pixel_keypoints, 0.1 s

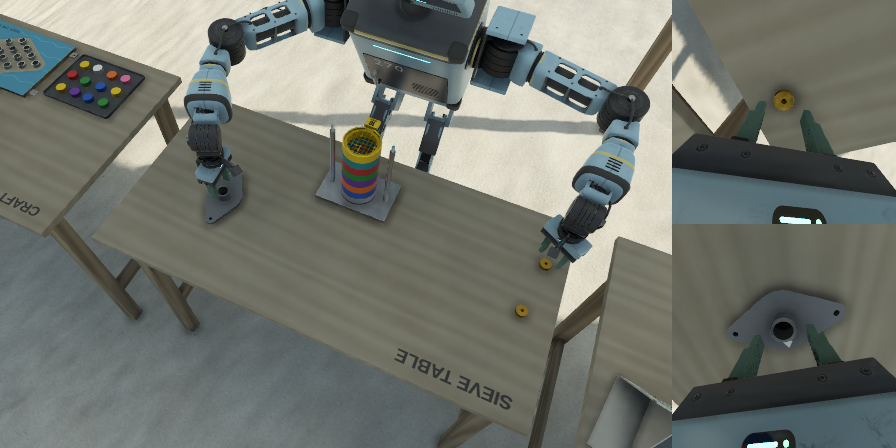R -330 -109 1448, -1 52 85, -35 80 -49, 60. L 575 86 1347, -1 52 85, -55 -72 43, 49. Base. Camera 1241, 1 -52 -85

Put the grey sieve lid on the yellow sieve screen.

R378410511393432510380464510 L731513500
